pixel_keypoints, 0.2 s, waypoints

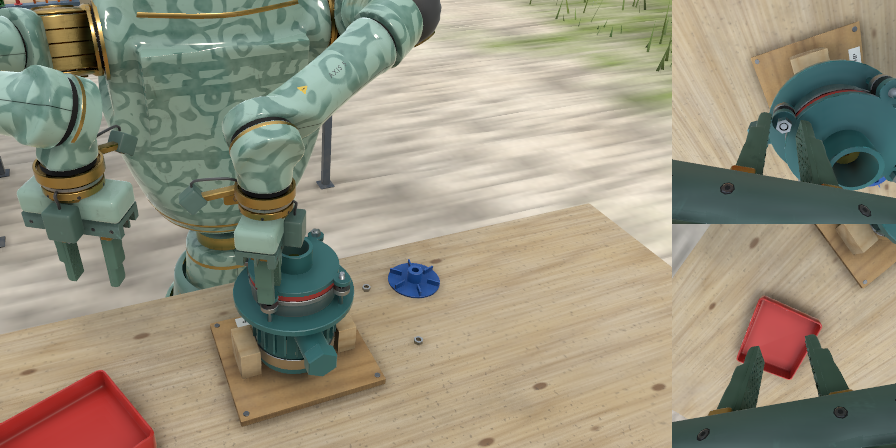R -286 56 723, -4 81 59, 99 13 -10, 42. L -85 78 775, -3 82 57, 15 -56 81, 26. Base. Camera 720, 4 -81 -58

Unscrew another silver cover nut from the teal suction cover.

R240442500 L430473500442575498423605502 B500500500
